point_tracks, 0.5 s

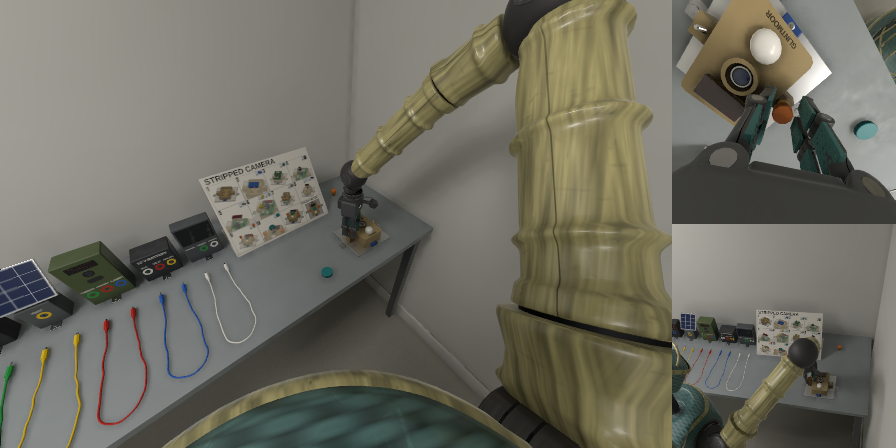R 56 19 844, 0 74 67, -40 61 -68, 32. Base. Head -14 42. Camera 652, 0 -74 -67
0: (351.4, 202.3, 0.764)
1: (352.2, 223.7, 0.862)
2: (347.3, 232.4, 0.827)
base: (0.000, 0.000, 0.000)
head: (-0.244, 0.732)

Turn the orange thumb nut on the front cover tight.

0: (351.2, 202.4, 0.766)
1: (345.5, 224.3, 0.862)
2: (354.0, 232.0, 0.830)
